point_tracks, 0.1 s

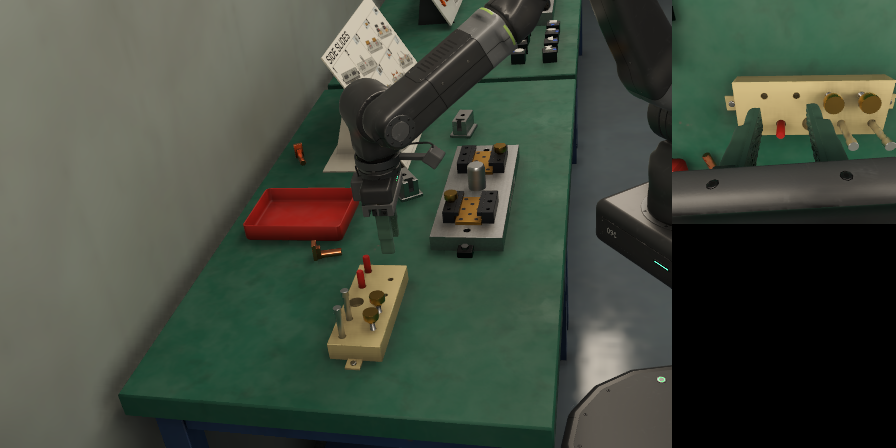R 85 22 1320, 16 84 51, -19 53 -82, 38. Base. Camera 830, -15 -85 -51
0: (378.8, 170.2, 1.259)
1: (391.3, 226.7, 1.344)
2: (386.3, 246.9, 1.296)
base: (0.000, 0.000, 0.000)

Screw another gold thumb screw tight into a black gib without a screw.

0: (365.4, 194.1, 1.235)
1: (372.3, 251.1, 1.321)
2: (379.0, 271.0, 1.270)
